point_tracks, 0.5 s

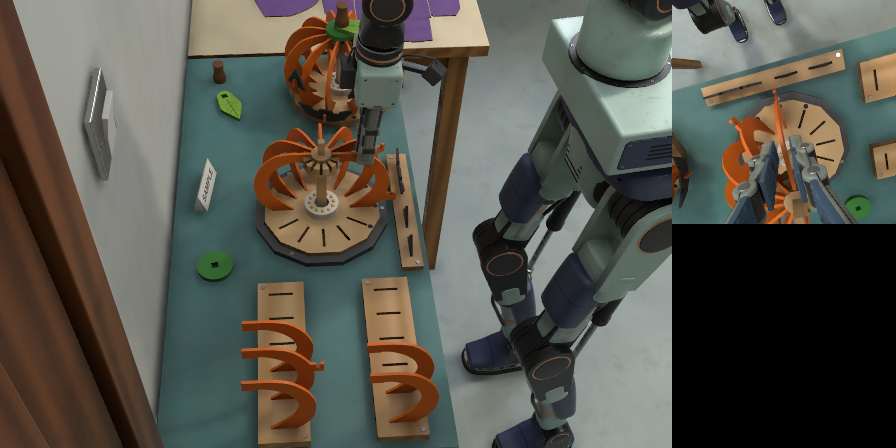R 45 -118 1269, -7 63 77, 6 77 -63, 16. Base. Camera 1848, 1 -65 -76
0: (372.9, 86.1, 1.177)
1: (363.5, 137.6, 1.280)
2: (365.5, 154.4, 1.258)
base: (0.000, 0.000, 0.000)

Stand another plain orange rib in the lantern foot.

0: (349.6, 110.8, 1.090)
1: (341.4, 162.6, 1.195)
2: (343.3, 183.8, 1.169)
